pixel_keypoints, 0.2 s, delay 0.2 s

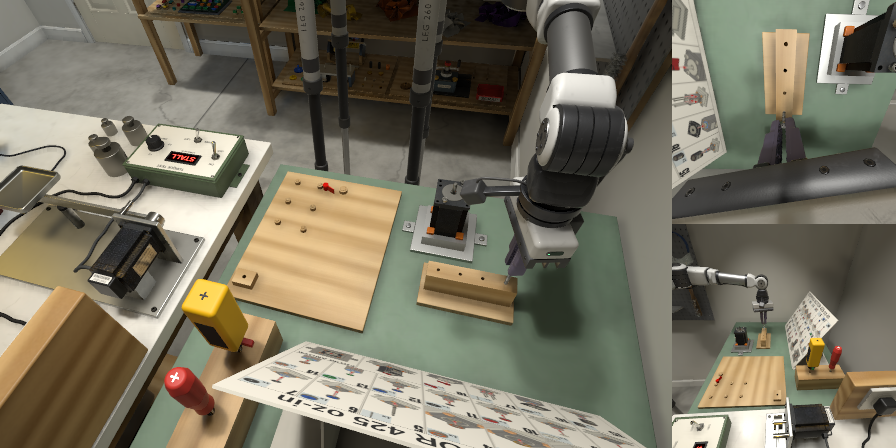R 257 56 573, 7 62 78, 3 -78 62, 7. Base. Camera 612, -7 -62 -78

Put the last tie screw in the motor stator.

R716418419686525436682507430 B500500500
